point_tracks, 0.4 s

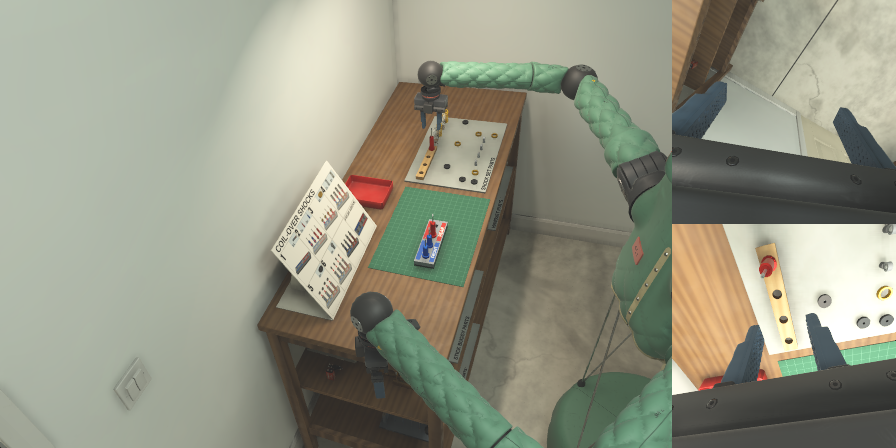R 350 -362 2158, 12 74 67, 92 16 -35, 44. L 100 335 1348, 13 73 67, -3 68 -73, 110. Base. Camera 1395, -12 -73 -67
0: (429.9, 95.6, 2.078)
1: (421.8, 123.5, 2.169)
2: (439.0, 125.3, 2.147)
10: (374.2, 337.8, 1.268)
11: (379.3, 394.5, 1.301)
12: (377.7, 345.6, 1.396)
base: (0.000, 0.000, 0.000)

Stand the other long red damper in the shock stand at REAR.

0: (429.7, 94.0, 2.124)
1: (421.8, 121.2, 2.215)
2: (438.6, 123.0, 2.193)
10: (374.3, 337.9, 1.268)
11: (379.3, 394.5, 1.301)
12: (377.7, 345.6, 1.396)
